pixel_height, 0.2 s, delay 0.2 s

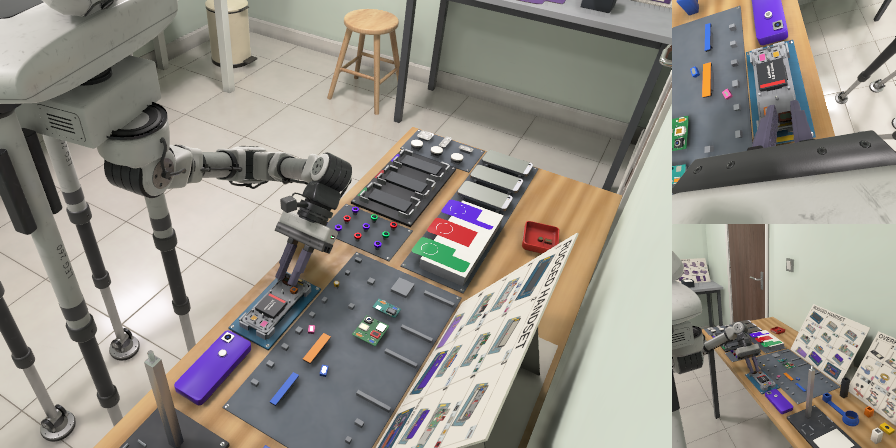R -71 835 807, -37 71 -60, -85 0 52, 20. Base. Camera 870, 2 65 76, 100 -3 0

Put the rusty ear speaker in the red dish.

R287274039500500500480 B500500500
